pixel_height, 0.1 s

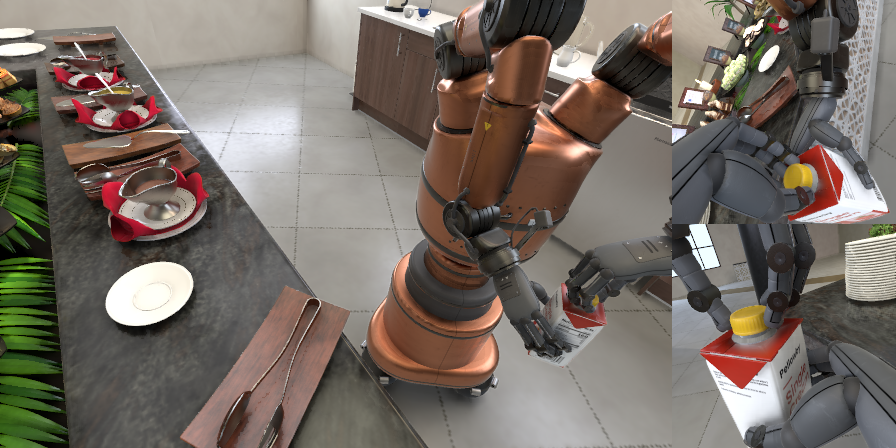R 369 447 305, 81 51 -30, -36 2 -93, 51, tips 13 7 104, 17 70 105, 3 70 105, -10 70 102. L 368 363 305, 0 100 0, 100 0 -6, 20, tips 13 -21 105, 18 -54 106, 3 -54 105, -10 -47 102. Camera 564, 4 65 76, 100 -6 0

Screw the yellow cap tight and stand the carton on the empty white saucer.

R559328117500500500485t501511500i500494500m500498500r500499500 L587292202501553500485t500490498i500509497m501503499r500500500
